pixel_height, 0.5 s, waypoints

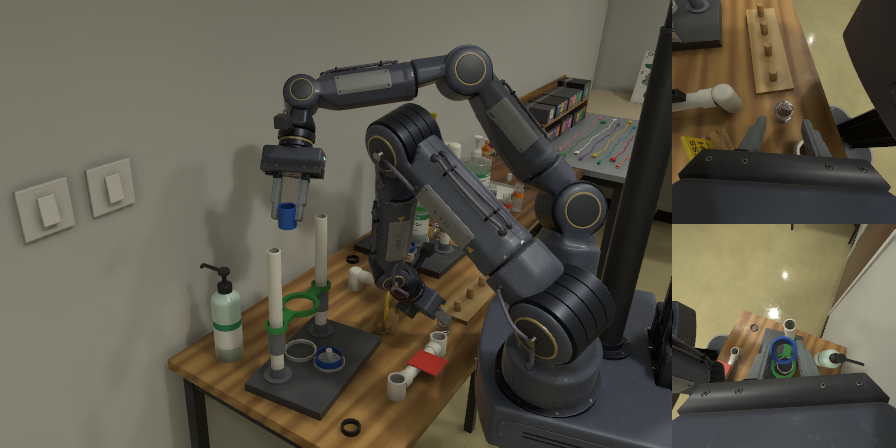R -82 444 986, -9 82 -57, -99 0 17, 33. L 224 725 1091, 52 74 43, 63 0 -77, 50. Base. Camera 791, 1 43 90, 100 -1 0

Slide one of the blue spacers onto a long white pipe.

R272233330500492501487 L433312066 B500500500
